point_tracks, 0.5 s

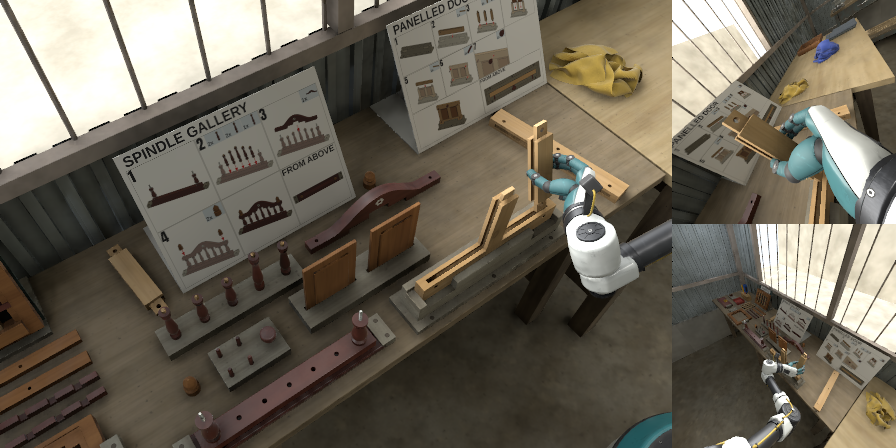R 388 -104 1126, -54 -41 73, 81 -47 34, 33, tips 15 22 124, 23 70 126, 6 70 125, -10 43 56, -22 42 50. Base. Camera 1051, 0 -58 -82
0: (596.8, 191.5, 1.039)
1: (531.8, 173.8, 1.118)
2: (551.6, 161.3, 1.135)
3: (0.015, 0.022, 0.124)
4: (0.023, 0.070, 0.126)
5: (0.006, 0.070, 0.125)
6: (-0.010, 0.043, 0.056)
7: (-0.022, 0.042, 0.050)
base: (0.000, 0.000, 0.000)

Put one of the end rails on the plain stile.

0: (601.9, 203.1, 1.041)
1: (540.0, 175.6, 1.111)
2: (554.3, 166.4, 1.124)
3: (0.017, 0.044, 0.118)
4: (0.023, 0.058, 0.123)
5: (0.006, 0.059, 0.121)
6: (-0.011, 0.042, 0.056)
7: (-0.021, 0.041, 0.051)
